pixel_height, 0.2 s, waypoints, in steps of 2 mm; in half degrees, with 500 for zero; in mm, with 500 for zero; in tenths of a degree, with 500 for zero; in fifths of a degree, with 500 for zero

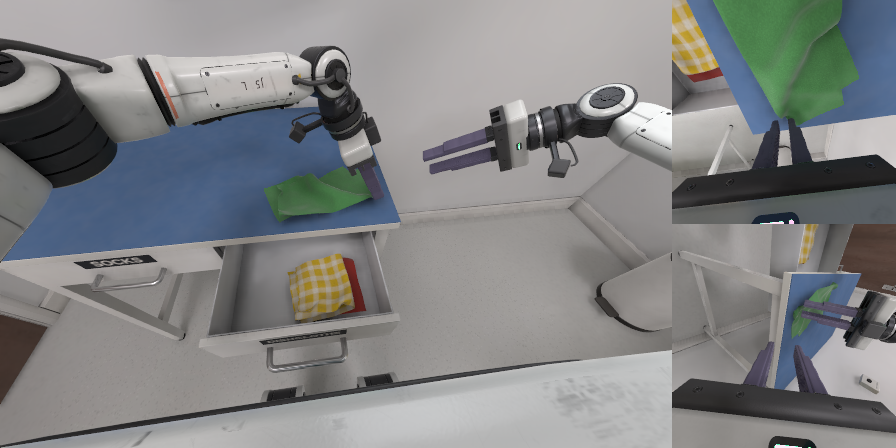R 217 318 431, -79 56 26, -59 -80 -7, 37. L 90 356 381, 42 91 5, -12 0 99, 17. Base. Head -7 52. Camera 1147, 0 78 62, 100 0 0

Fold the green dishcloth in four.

R430158416502496496500 L373180409500500500505 B500500500 E501500
